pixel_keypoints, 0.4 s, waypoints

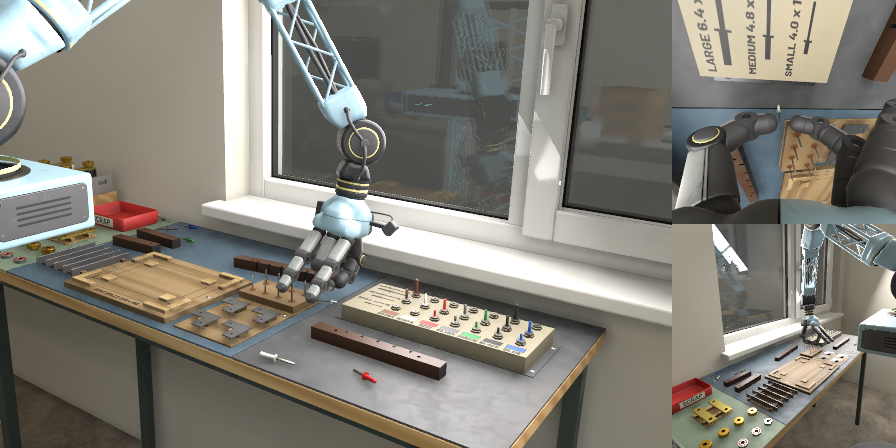R -4 118 1310, -18 97 18, -52 7 -85, 14, tips 0 -20 158, 30 125 157, 0 18 160, -30 125 157. Camera 509, 2 -96 -27

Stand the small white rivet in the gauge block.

R504495508502585508496591502t500500500i500500500m500500500r500500500
